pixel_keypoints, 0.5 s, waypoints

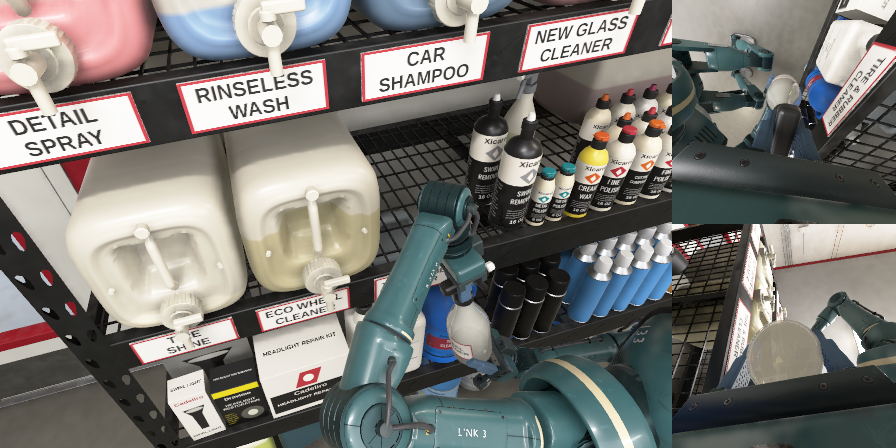R 272 251 872, -80 -36 -48, 15 66 -74, 77. L 215 112 727, 30 67 68, -33 -60 73, 24. Camera 1552, -7 -76 -65

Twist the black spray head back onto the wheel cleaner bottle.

R662694500620651495636705504 L614529502624589484618601517
